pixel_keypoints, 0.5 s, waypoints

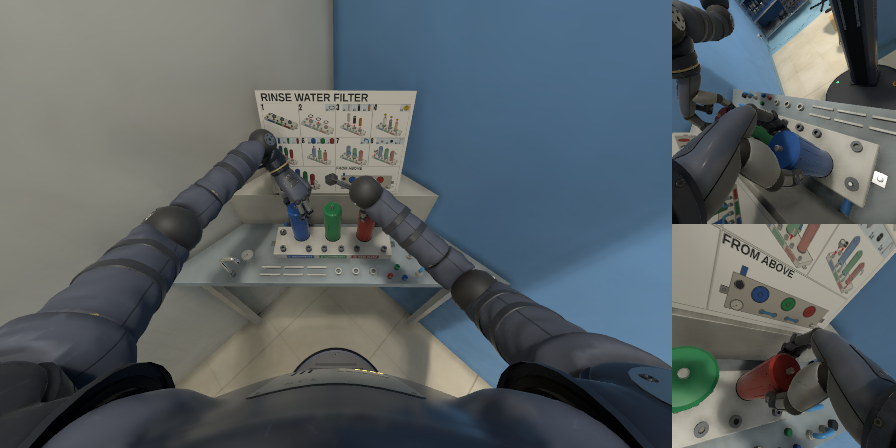R 105 -41 717, 0 57 82, 50 -71 49, 51, tips 17 13 124, 25 78 125, 7 79 125, -10 43 56, -22 42 51. L -124 -40 715, 1 57 82, -77 -52 37, 50, tips 16 -11 124, 24 -76 125, 6 -76 126, -10 -43 56, -22 -42 51. Base. Head 0 55. Camera 737, 0 -57 -82

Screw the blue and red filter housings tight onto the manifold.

R537440501528493495536467505t500494500i500505500m500505500r500500500l500500500 L455440503451472501470488503t500505500i500495500m500495500r500500500l501501501 B500500499
